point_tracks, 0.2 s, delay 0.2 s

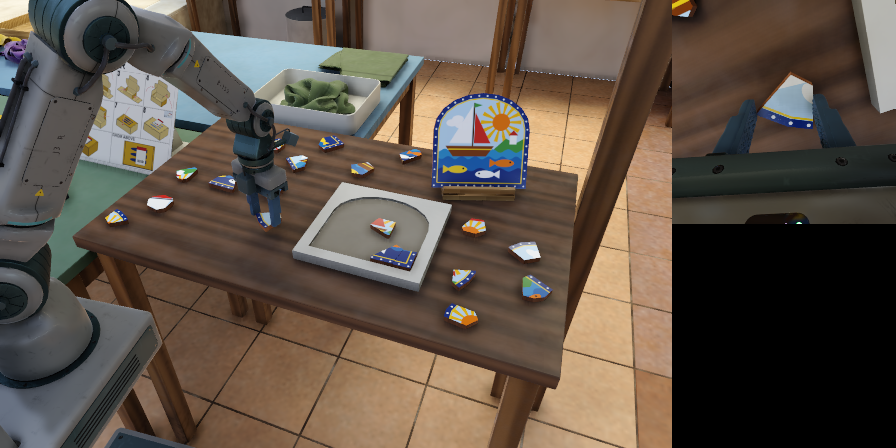R -148 -20 1071, 4 78 62, 76 39 -53, 52. Base. Camera 690, -3 -79 -62
0: (256.7, 164.1, 0.997)
1: (252.7, 206.8, 1.091)
2: (276.3, 219.8, 1.052)
base: (0.000, 0.000, 0.000)

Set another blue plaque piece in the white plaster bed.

0: (300.1, 146.9, 1.006)
1: (303.4, 188.8, 1.104)
2: (305.2, 205.6, 1.056)
